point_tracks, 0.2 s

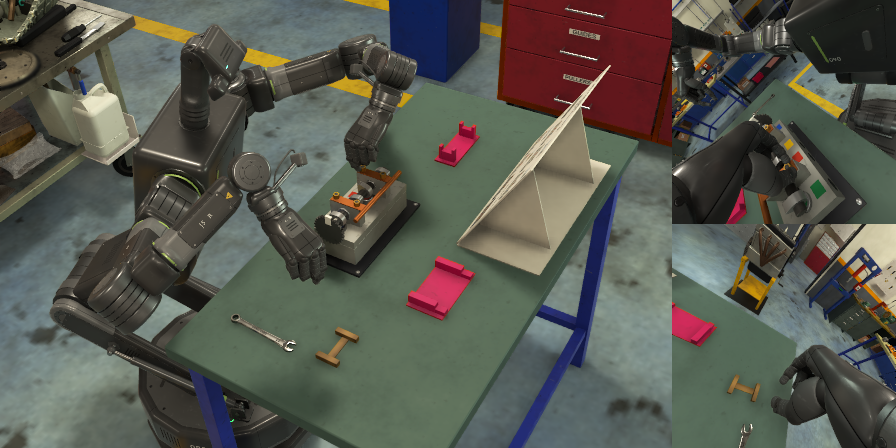R -50 90 1509, 7 74 67, 73 42 -54, 10, tips 15 29 125, 15 65 126, 6 44 74, -10 40 66, -21 39 59. L 57 -132 1836, 6 75 66, 69 -51 51, 0, tips 18 -36 124, 16 -58 125, 7 -44 63, -10 -42 57, -22 -42 51. Camera 2119, -7 -74 -67
0: (301.2, 223.5, 1.429)
1: (301.8, 268.6, 1.517)
2: (313.6, 276.1, 1.501)
3: (0.015, 0.029, 0.125)
4: (0.015, 0.065, 0.126)
5: (0.006, 0.044, 0.074)
6: (-0.010, 0.040, 0.066)
7: (-0.021, 0.039, 0.059)
10: (358.5, 118.3, 1.757)
11: (364.0, 161.1, 1.841)
12: (357.9, 165.5, 1.831)
13: (0.018, -0.036, 0.124)
14: (0.016, -0.058, 0.125)
15: (0.007, -0.044, 0.063)
16: (-0.010, -0.042, 0.057)
17: (-0.022, -0.042, 0.051)

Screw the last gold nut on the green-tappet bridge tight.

0: (301.1, 223.5, 1.429)
1: (301.7, 268.6, 1.517)
2: (313.5, 276.1, 1.501)
3: (0.015, 0.028, 0.124)
4: (0.015, 0.065, 0.125)
6: (-0.010, 0.040, 0.065)
7: (-0.021, 0.040, 0.059)
10: (358.5, 118.6, 1.756)
11: (364.3, 161.2, 1.841)
12: (358.3, 165.6, 1.831)
13: (0.016, -0.040, 0.123)
14: (0.017, -0.054, 0.124)
16: (-0.010, -0.043, 0.056)
17: (-0.021, -0.041, 0.052)
